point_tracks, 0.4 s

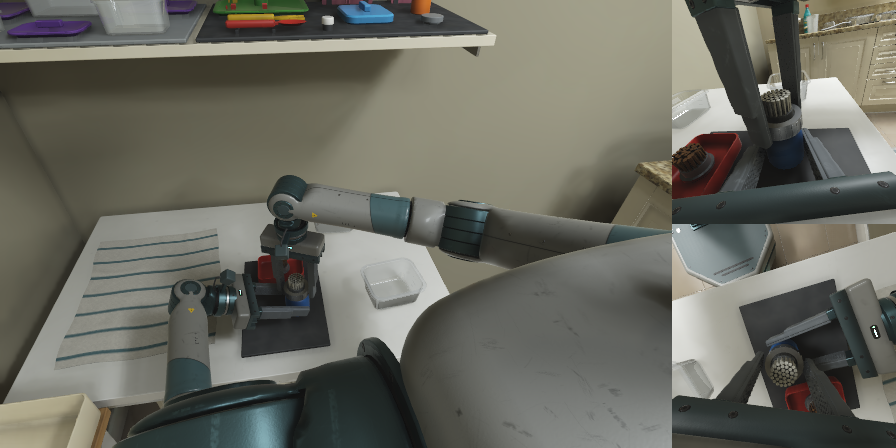R -93 150 891, -1 77 63, -96 -17 20, 67. L -88 187 924, 87 10 48, 33 60 -73, 57. Camera 762, 1 -78 -63
0: (292.5, 249.6, 0.815)
1: (313.2, 290.5, 0.883)
2: (278.4, 283.0, 0.900)
10: (250.7, 299.5, 0.866)
11: (303.0, 311.7, 0.896)
12: (294.8, 288.2, 0.952)

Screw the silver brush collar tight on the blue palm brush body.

0: (292.1, 249.5, 0.814)
1: (310.1, 278.0, 0.912)
2: (279.7, 295.7, 0.869)
10: (250.5, 299.5, 0.866)
11: (302.3, 310.2, 0.899)
12: (295.1, 289.8, 0.948)
